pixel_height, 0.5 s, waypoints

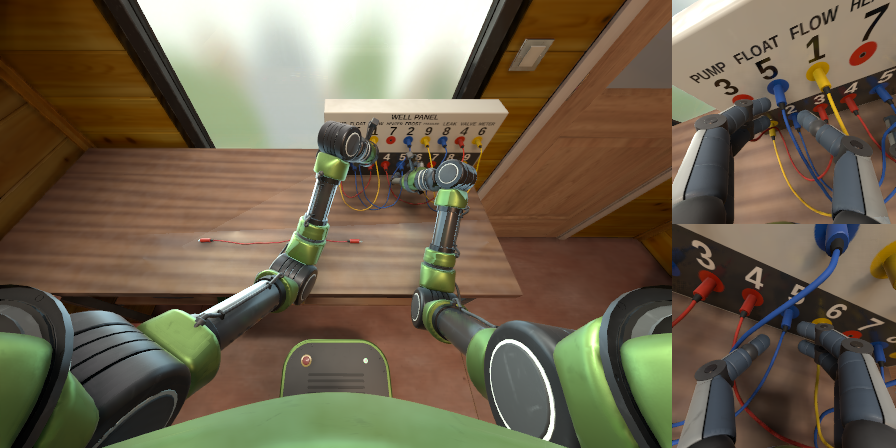R 240 552 585, 0 54 84, 89 -38 24, 30, tips 0 -24 145, 12 22 147, -12 23 147. L 70 457 594, 0 54 84, 89 38 -25, 29, tips 0 24 145, 12 -22 147, -12 -22 147. Base. Head 0 56. Camera 638, 0 83 55, 100 0 0

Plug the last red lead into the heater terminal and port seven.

R414179155490548499499t500501500i500501500m500500500 L330158202506459490501t500500500i500500500m500500500
